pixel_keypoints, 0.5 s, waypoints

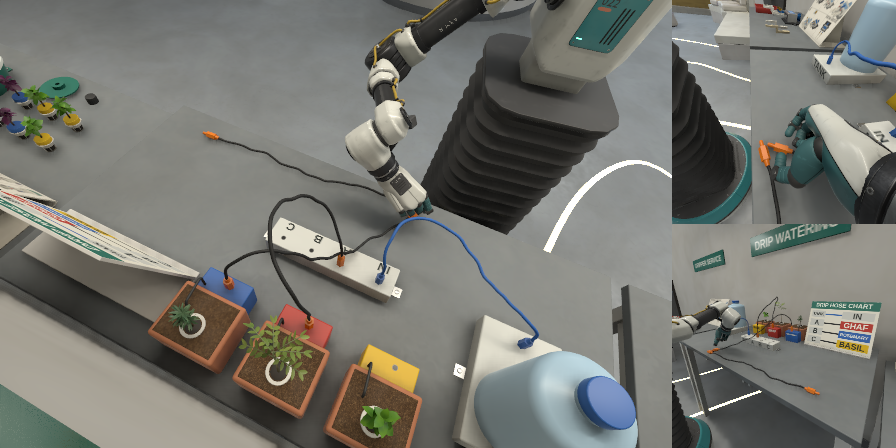R 196 -55 819, 31 26 91, 60 70 -40, 16, tips 17 25 106, 17 69 108, 7 44 74, -10 40 66, -21 39 60. Base. Camera 681, 9 -55 -83

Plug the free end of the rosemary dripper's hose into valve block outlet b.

R571445519570461519582479517t500499500i500500500m500500499r500500500l500500500 B500500500
